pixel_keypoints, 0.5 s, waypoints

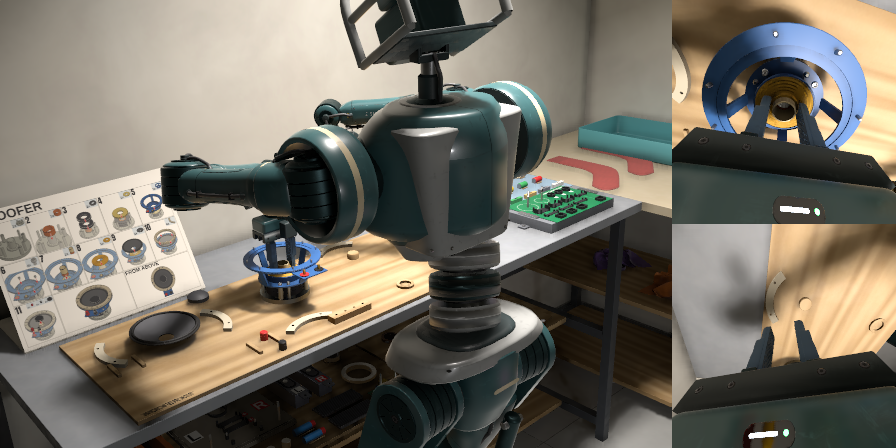R -4 -63 1909, 6 93 36, 89 11 -44, 30. L -119 90 1739, 5 93 36, 77 -27 58, 36. Base. Camera 776, -6 -93 -36

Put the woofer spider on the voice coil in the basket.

R494389500 L442486500459554503433568498 B500500500
